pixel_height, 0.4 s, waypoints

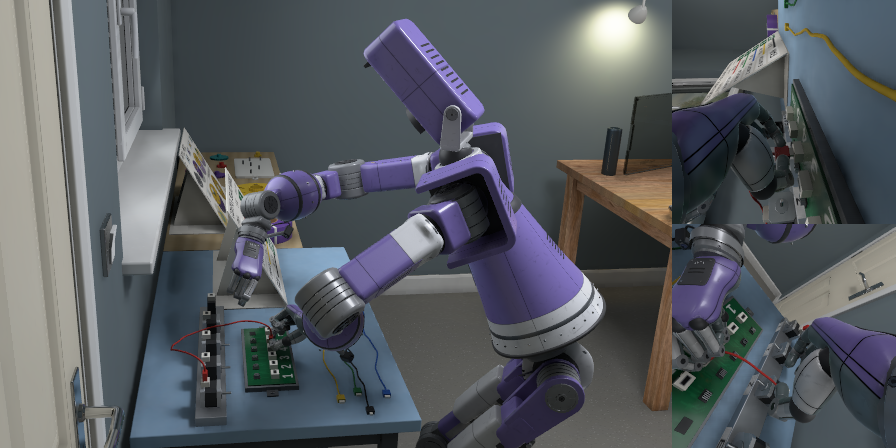R -194 712 1538, -34 94 -5, 14 0 -99, 13, tips 17 27 106, 17 67 108, 7 43 75, -10 40 66. L -129 808 1542, -83 55 3, 8 18 -98, 4, tips 15 -33 106, 19 -59 109, 7 -45 62, -10 -43 56. Base. Camera 843, 1 32 95, 100 -3 0

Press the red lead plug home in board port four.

R238301131500500500501t500500500i500500500m500500500r500500499 L267342029500500500496t505482489i504520487m500500500r500500500 B500500500
